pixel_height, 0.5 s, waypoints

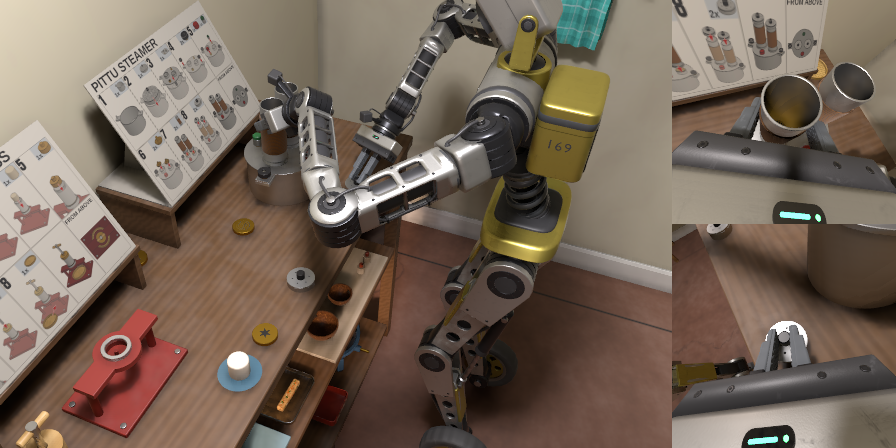R 59 1019 1283, -51 66 -56, -74 0 67, 16. L -140 840 1260, -48 60 63, 79 0 61, 58. Base. Camera 1051, 0 68 74, 100 -1 0

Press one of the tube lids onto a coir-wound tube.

R357176035500500500484 L272123205500500500490
